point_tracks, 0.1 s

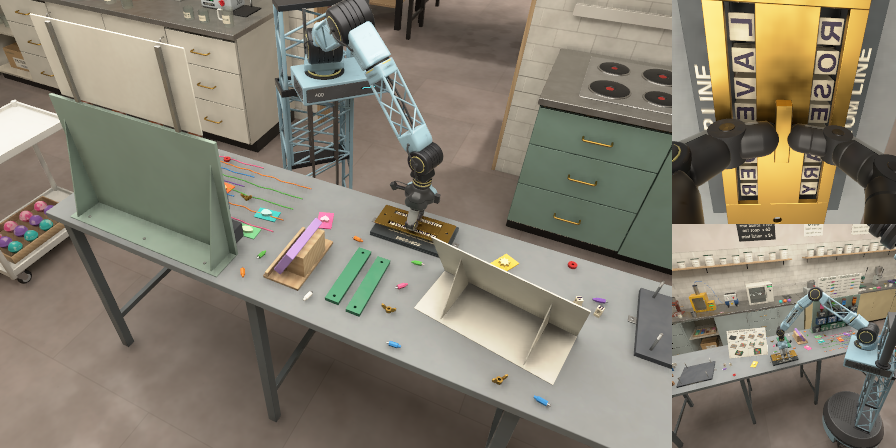R 274 -5 1721, 1 70 71, 46 -64 62, 6, tips 0 -16 157, 30 126 155, 0 13 160, -30 126 155. Base. Camera 1192, -1 -75 -66
0: (418.8, 195.8, 1.635)
1: (413.6, 224.1, 1.713)
2: (416.3, 219.3, 1.728)
3: (0.000, -0.016, 0.157)
4: (0.030, 0.126, 0.155)
5: (0.000, 0.013, 0.160)
6: (-0.030, 0.126, 0.155)
base: (0.000, 0.000, 0.000)

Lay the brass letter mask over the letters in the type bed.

0: (418.9, 195.6, 1.634)
1: (414.0, 223.4, 1.714)
2: (416.1, 219.7, 1.726)
3: (0.000, -0.005, 0.150)
5: (0.000, -0.007, 0.147)
